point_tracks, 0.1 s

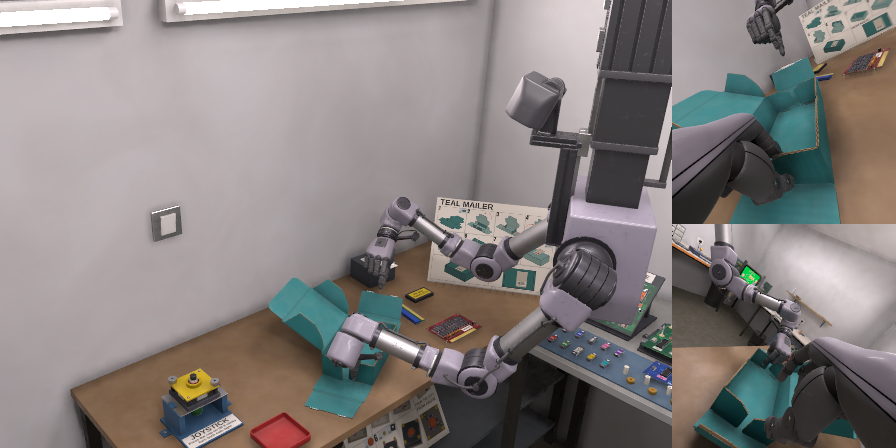R 135 177 1970, -14 99 7, -32 2 -95, 29, tips 15 16 124, 23 77 125, 5 43 74, -11 40 66, -27 37 59. L 49 405 1784, 12 81 57, 10 56 -82, 0, tips 13 -39 123, 21 -49 125, 5 -45 63, -12 -43 55, -28 -40 50. Base. Camera 1119, 2 -91 -40
0: (385.6, 242.6, 1.962)
1: (381.9, 281.2, 1.993)
2: (377.8, 283.0, 1.947)
3: (0.015, 0.016, 0.124)
4: (0.023, 0.077, 0.125)
5: (0.005, 0.043, 0.074)
6: (-0.011, 0.040, 0.066)
7: (-0.027, 0.037, 0.059)
10: (348.3, 340.6, 1.716)
11: (353.7, 374.9, 1.776)
12: (352.8, 369.4, 1.793)
13: (0.013, -0.039, 0.123)
14: (0.021, -0.049, 0.125)
15: (0.005, -0.045, 0.063)
16: (-0.012, -0.043, 0.055)
17: (-0.028, -0.040, 0.050)
base: (0.000, 0.000, 0.000)

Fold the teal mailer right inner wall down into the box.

0: (385.8, 242.6, 1.962)
1: (382.1, 281.2, 1.993)
2: (378.0, 282.9, 1.947)
10: (348.4, 342.3, 1.720)
11: (354.3, 376.5, 1.779)
12: (353.4, 371.0, 1.796)
13: (0.017, -0.057, 0.116)
14: (0.019, -0.031, 0.116)
16: (-0.012, -0.043, 0.056)
17: (-0.027, -0.040, 0.051)
